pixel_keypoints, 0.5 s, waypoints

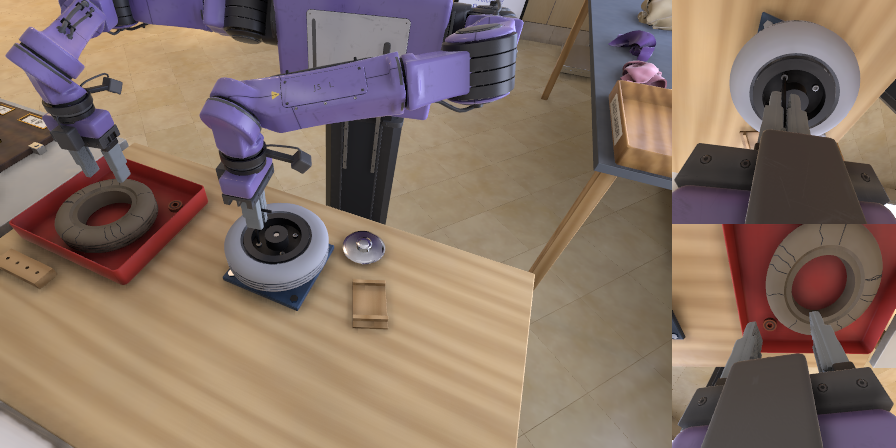R -438 -102 719, -2 68 73, -98 -17 13, 56. L -141 -10 668, -2 68 73, 24 -71 66, 8. Base. Camera 637, 2 -68 -73

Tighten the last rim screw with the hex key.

R241335500 L409406505414484495424489515 B500500500
